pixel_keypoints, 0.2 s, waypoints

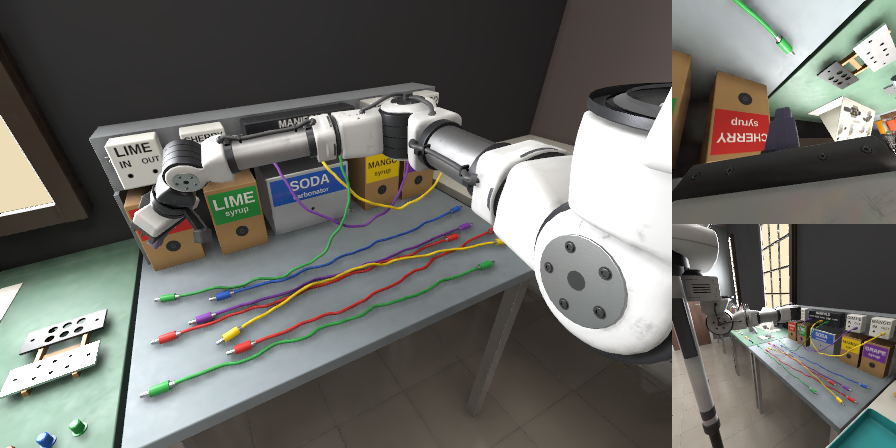R -365 35 625, -56 57 60, -30 53 -79, 0. Base. Camera 499, -5 -84 -54

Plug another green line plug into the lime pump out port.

R324497572319553557310575519 B501500500
